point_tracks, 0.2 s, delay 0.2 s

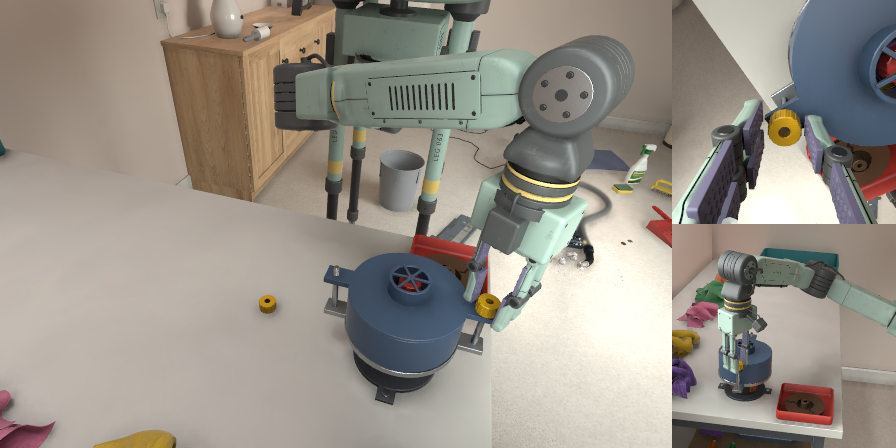R 181 86 466, -4 80 59, -64 -48 60, 34. Base. Camera 489, 4 -80 -59
0: (523.9, 212.9, 0.395)
1: (511.4, 311.2, 0.450)
2: (471.1, 284.1, 0.482)
base: (0.000, 0.000, 0.000)

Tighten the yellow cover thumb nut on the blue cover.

0: (523.6, 213.4, 0.395)
1: (505.5, 304.1, 0.459)
2: (475.8, 291.3, 0.474)
